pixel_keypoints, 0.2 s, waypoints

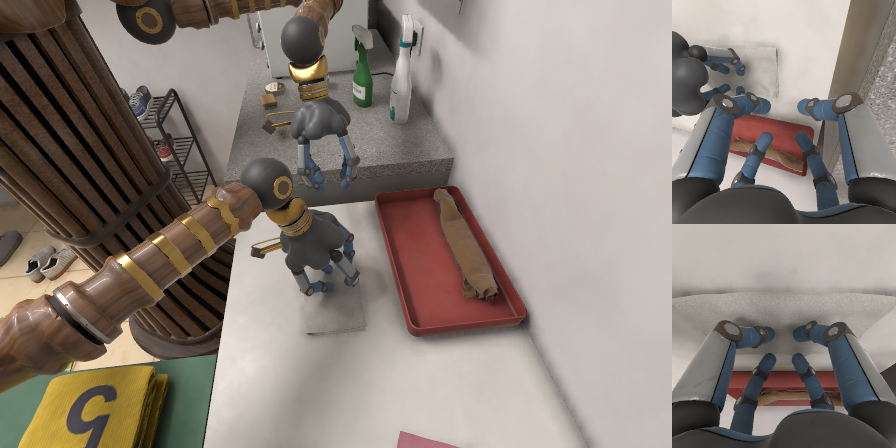R 3 108 679, 39 60 70, 59 -74 32, 44, tips 0 -32 179, 31 0 179, 0 32 179, -31 0 179. L -9 -103 721, 19 86 48, -73 -20 65, 59, tips 0 40 178, 40 0 179, 0 -39 179, -39 0 179. Base. Camera 1419, -5 -68 -74

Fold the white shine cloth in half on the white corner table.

R476528503493588505508558501t500502499i497500499m500498499r502500499 L484355500483430503509435497t500500500i500500499m500500500r500500500 B500500500
